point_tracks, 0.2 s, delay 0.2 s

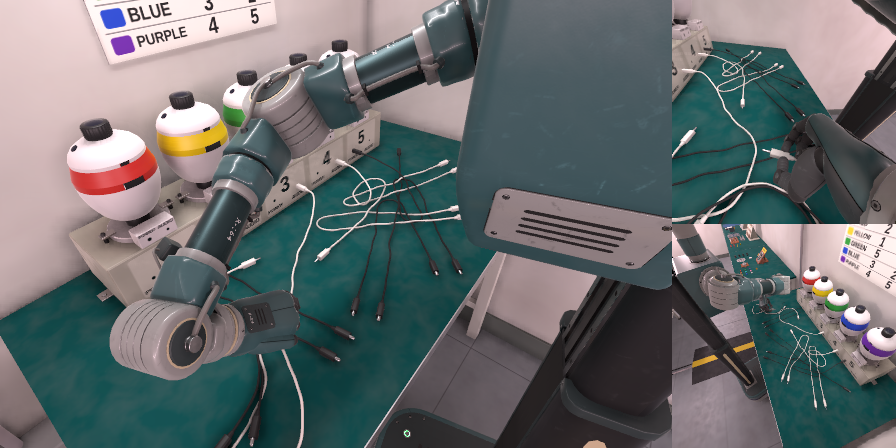R -102 151 569, -12 42 90, 92 -29 26, 0, tips 18 35 106, 19 56 109, 7 45 63, -10 43 56, -22 42 51. Base. Camera 538, -3 -78 -62
0: (264.7, 302.7, 0.462)
1: (262.6, 322.7, 0.567)
2: (275.2, 318.0, 0.572)
3: (0.018, 0.035, 0.106)
4: (0.019, 0.056, 0.109)
5: (0.007, 0.045, 0.063)
6: (-0.010, 0.043, 0.056)
7: (-0.022, 0.042, 0.051)
base: (0.000, 0.000, 0.000)

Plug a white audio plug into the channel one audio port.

0: (225.5, 256.7, 0.542)
1: (225.4, 283.6, 0.644)
2: (235.7, 277.8, 0.652)
3: (0.020, 0.053, 0.096)
4: (0.023, 0.037, 0.096)
7: (-0.021, 0.041, 0.052)
